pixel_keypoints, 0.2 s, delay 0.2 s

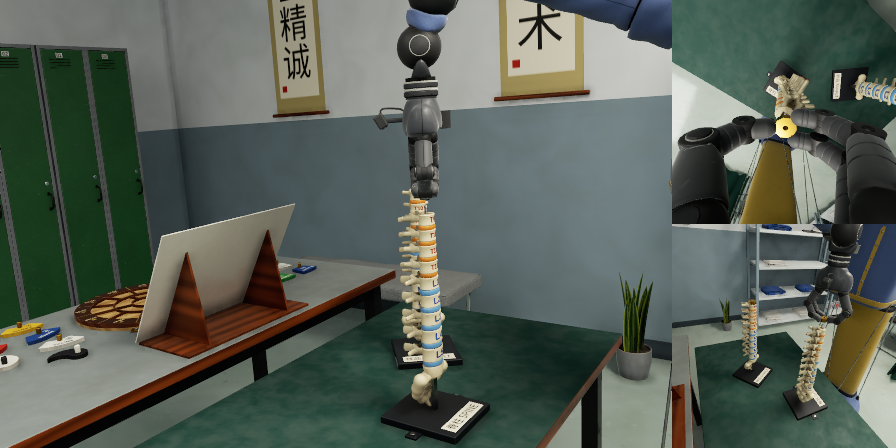R 162 -49 1115, 7 98 18, 13 -19 97, 14, tips 0 -20 159, 15 17 161, -15 16 160. Base. Camera 596, -7 -98 -18

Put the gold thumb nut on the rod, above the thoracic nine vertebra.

R589361500588461507588458495t500504498i500494498m500497498
